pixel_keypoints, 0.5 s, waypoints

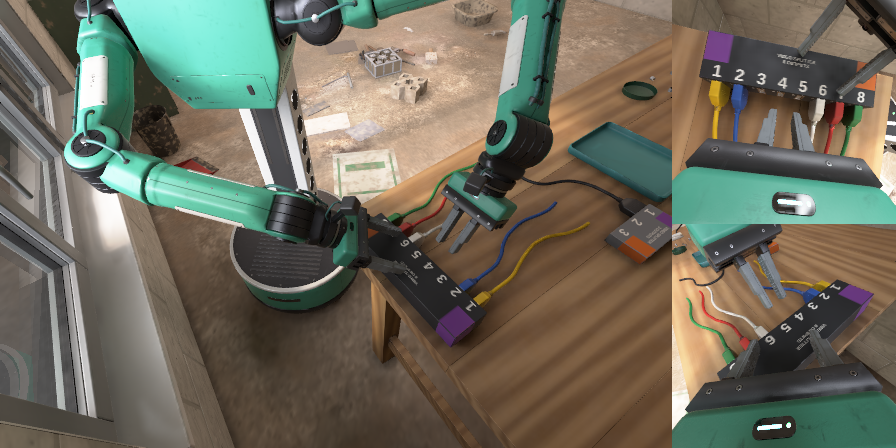R 113 48 643, 90 28 33, -2 79 -62, 74. L 213 33 638, -34 78 53, -56 -62 55, 22. Camera 603, -9 -61 -78

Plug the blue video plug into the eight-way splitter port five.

R504518518555515522560577524 L682493436630560444650585442
